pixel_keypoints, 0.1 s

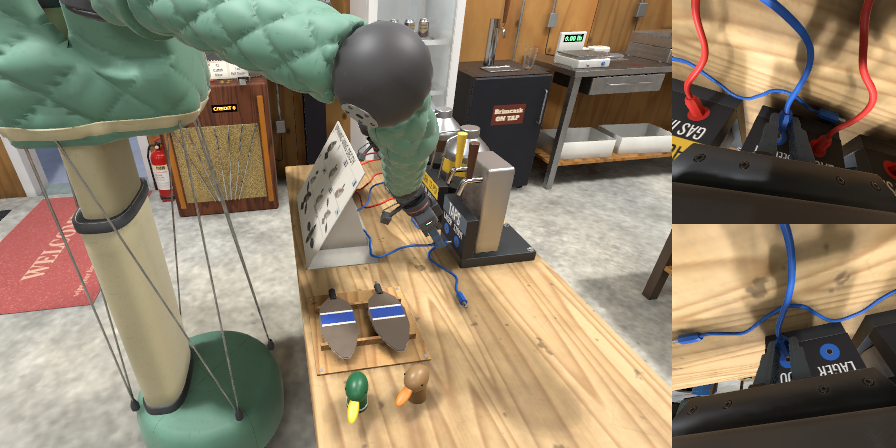R 265 43 1078, 52 69 50, -16 -50 85, 15. L 209 -160 1419, 45 78 43, -15 -41 90, 15. Base. Camera 664, -2 -86 -51

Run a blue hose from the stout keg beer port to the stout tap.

R581475500602527506599520494 L545384500559427495560430505 B500500500
